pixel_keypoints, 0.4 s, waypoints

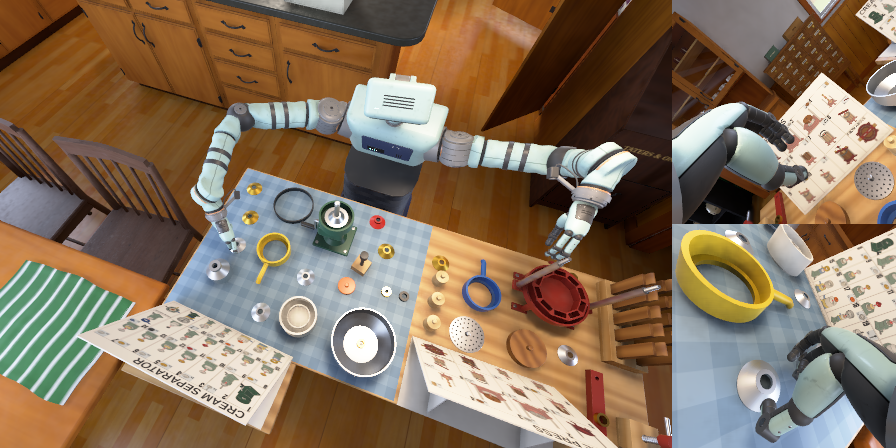R -346 63 1019, -3 46 89, 35 83 -42, 35, tips 13 7 93, 13 72 94, 5 37 62. L 489 54 680, -17 71 68, 37 -60 71, 28, tips 13 -19 105, 20 -60 105, 6 -60 106. Base. Camera 970, 3 -47 -88

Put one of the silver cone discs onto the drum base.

R391508527398523522402539526t500500500i500500499m500500500 L752475499711524500714544500t500501500i500500500m500500500 B500500500
